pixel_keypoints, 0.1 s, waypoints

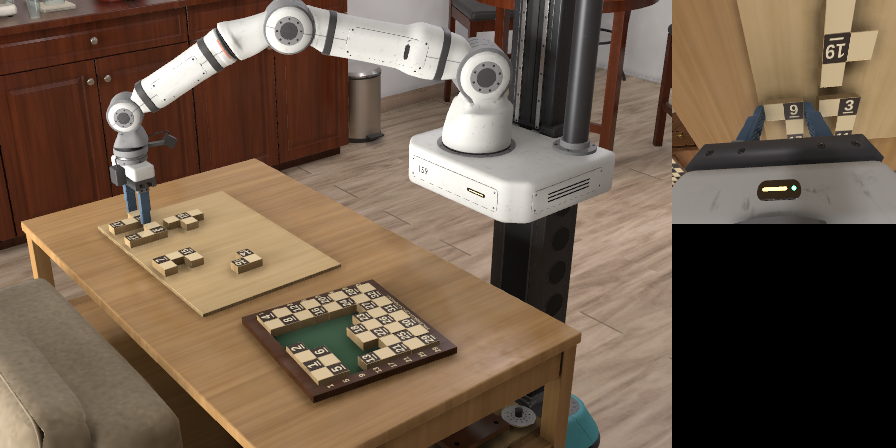R -419 -24 1939, 2 90 43, 60 33 -73, 56. Base. Camera 835, -2 -90 -43

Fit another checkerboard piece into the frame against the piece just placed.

R297402500297473498310489502 B501500500
